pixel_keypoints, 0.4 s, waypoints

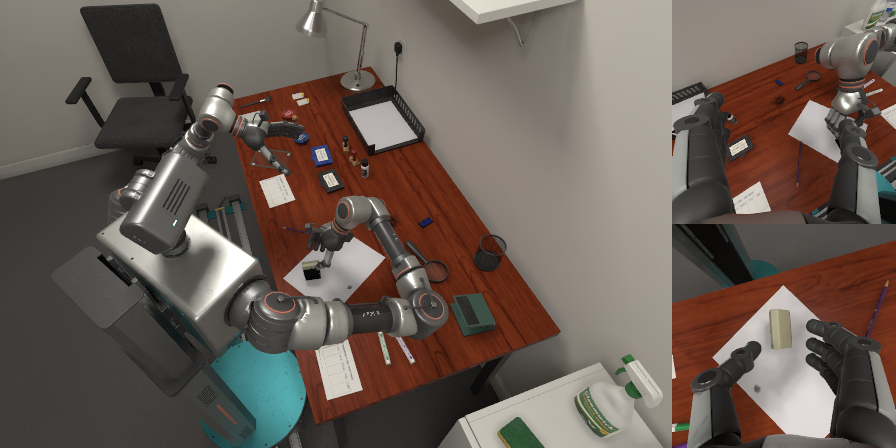R -56 100 1312, -45 60 67, -13 -78 61, 52, tips 0 -36 145, 23 34 147, 0 34 147, -23 34 147. L -132 -216 1234, 87 36 33, -18 87 -47, 126, tips 0 76 145, 23 -74 147, 0 -74 147, -23 -74 147. Base. Camera 1203, -5 -61 -79

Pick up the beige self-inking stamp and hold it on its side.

R492526522476570522475545518t500503500i500498500m500498500r500498500 L417363500 B500500500
